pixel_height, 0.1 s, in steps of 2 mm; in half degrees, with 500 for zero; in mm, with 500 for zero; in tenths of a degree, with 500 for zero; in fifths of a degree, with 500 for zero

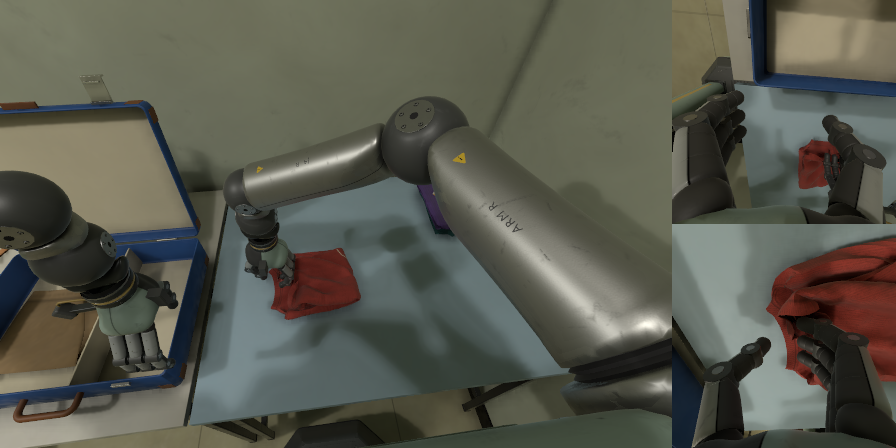R -156 624 374, -4 100 5, 100 4 3, 30, tips 0 -25 145, 23 23 147, 0 23 147, -23 23 147. L -308 510 190, 0 100 -2, -12 2 99, 91, tips 0 56 145, 23 -53 147, 0 -54 147, -23 -54 147. Base. Head -7 49. Camera 1431, 0 75 66, 100 0 0

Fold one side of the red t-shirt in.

R269274403500500504501t500499500i500500500m500501500r500500500 L162330461500500500499t500500500i500500500m500500500r500500500 B500500500 E500500
